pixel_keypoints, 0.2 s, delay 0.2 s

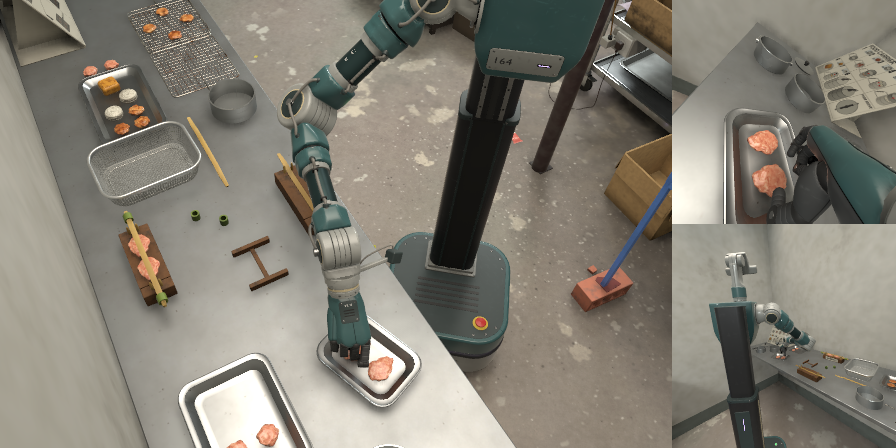R 41 241 1197, 1 61 79, 18 78 -60, 28, tips 16 17 107, 16 77 107, 6 43 74, -10 40 66, -21 39 60. Base. Camera 1134, -1 -61 -80

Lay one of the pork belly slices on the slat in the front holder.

R521649521517673521523710518t500500500i501500500m500500500r500500501l500500500 B500500500
